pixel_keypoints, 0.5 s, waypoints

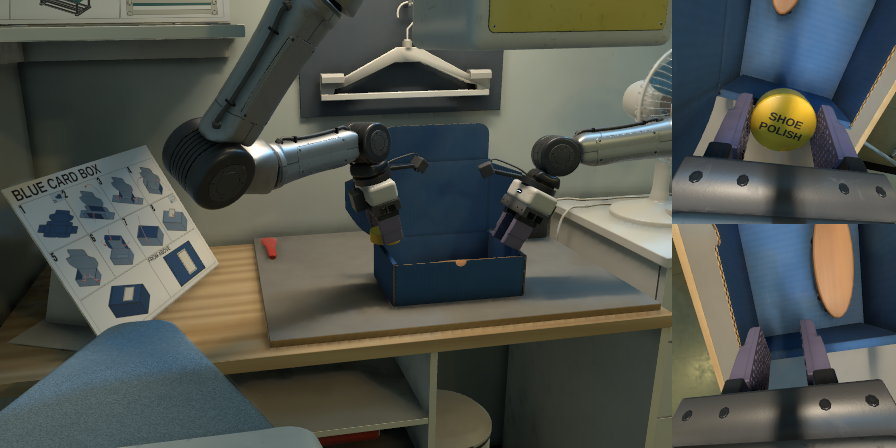R 322 26 1176, -45 87 18, -15 -28 95, 31. L 93 11 1171, 26 89 38, 26 31 -91, 56. Base. Camera 479, -2 -96 -28

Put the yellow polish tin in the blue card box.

R702439501675529501664516501 L557471534576565537567547525 B500500500
